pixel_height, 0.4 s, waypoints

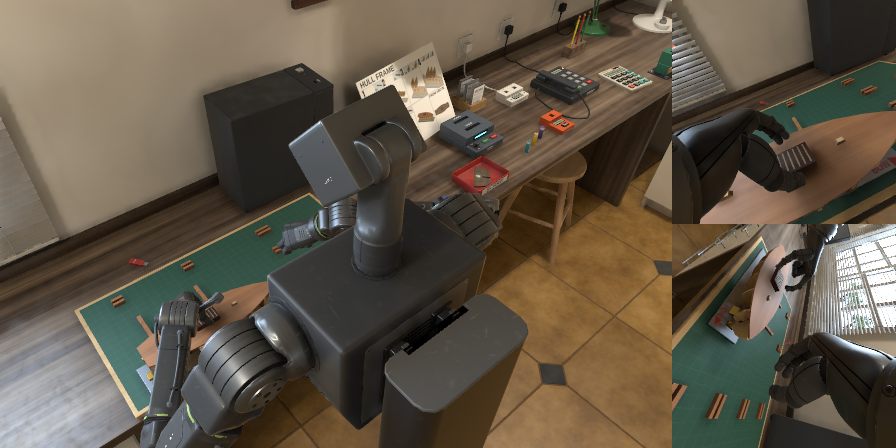R -102 951 942, -17 82 55, -96 0 -29, 17, tips 13 24 104, 20 54 105, 5 54 105, -8 34 55, -18 33 50. L -305 1003 780, 29 91 29, 64 4 -77, 48, tips 13 -9 104, 20 -70 105, 6 -70 105, -8 -35 49, -18 -34 45. Base. Camera 1135, 0 68 73, 100 0 0

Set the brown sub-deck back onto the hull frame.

R294246184500500500499t500500500r500500500l500500499 L179303192515501502501t500500500i500499500m499501499r500501505l501501504 B500500500
